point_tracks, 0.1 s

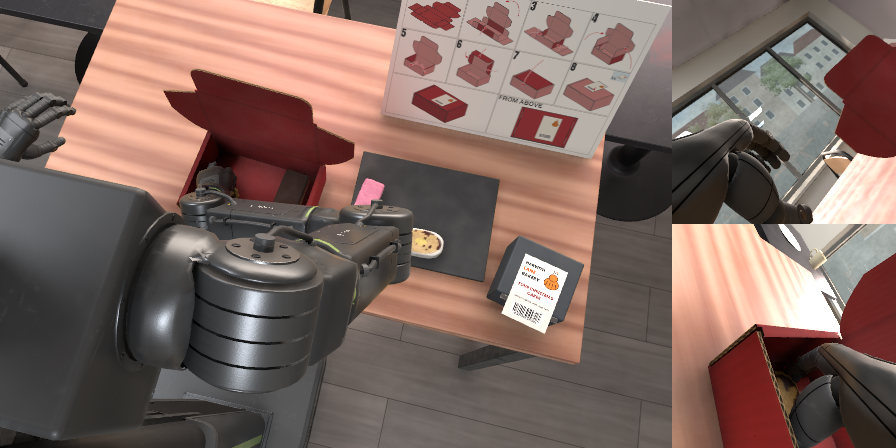R -215 -50 1054, 14 26 96, -28 -91 29, 73, tips 12 -3 105, 20 81 107, 5 82 105, -8 34 54, -18 33 49. L -433 -155 888, 40 -36 84, -46 72 52, 48, tips 13 -9 104, 17 -69 106, 3 -70 105, -10 -70 102, -23 -72 92. Base. Camera 1812, -1 -30 -95
0: (196.4, 174.8, 0.939)
1: (226.2, 219.0, 1.040)
2: (215.3, 174.6, 1.067)
3: (0.012, -0.003, 0.105)
4: (0.020, 0.081, 0.107)
5: (0.005, 0.082, 0.105)
6: (-0.008, 0.034, 0.054)
7: (-0.018, 0.033, 0.049)
10: (-7.6, 142.9, 0.787)
11: (57.5, 142.0, 0.906)
12: (66.4, 107.3, 0.870)
13: (0.013, -0.009, 0.104)
14: (0.017, -0.069, 0.106)
15: (0.003, -0.070, 0.105)
16: (-0.010, -0.070, 0.102)
17: (-0.023, -0.072, 0.092)
base: (0.000, 0.000, 0.000)

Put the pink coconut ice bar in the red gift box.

0: (192.5, 169.3, 0.916)
1: (223.4, 215.1, 1.018)
2: (212.3, 169.8, 1.044)
3: (0.013, -0.003, 0.105)
4: (0.020, 0.084, 0.105)
7: (-0.017, 0.033, 0.050)
10: (-7.6, 142.8, 0.787)
11: (57.5, 141.9, 0.906)
12: (66.3, 107.3, 0.870)
13: (0.013, -0.010, 0.105)
15: (0.003, -0.069, 0.105)
16: (-0.010, -0.069, 0.102)
17: (-0.023, -0.071, 0.092)
